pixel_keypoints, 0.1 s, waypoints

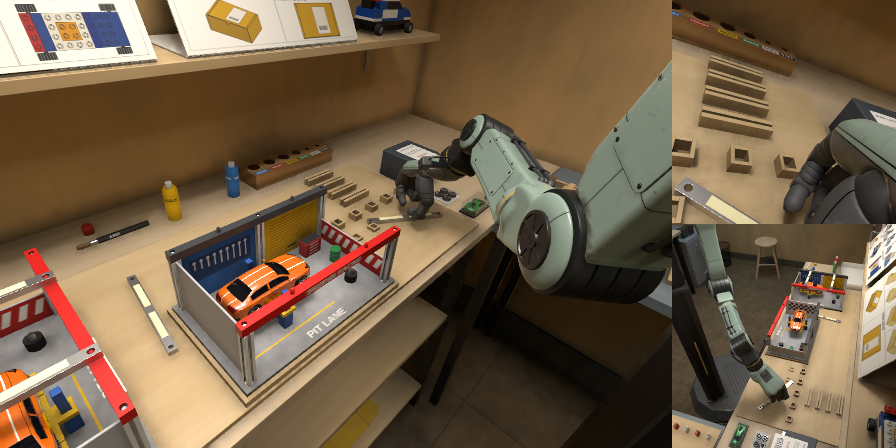R 163 -30 866, -20 82 54, -28 -58 77, 11, tips 22 35 129, 23 78 130, 8 52 90, -14 48 79. Base. Camera 1292, 8 -82 -57

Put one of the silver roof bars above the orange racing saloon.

R585413503i500500500m500500500r500500500 B500500500
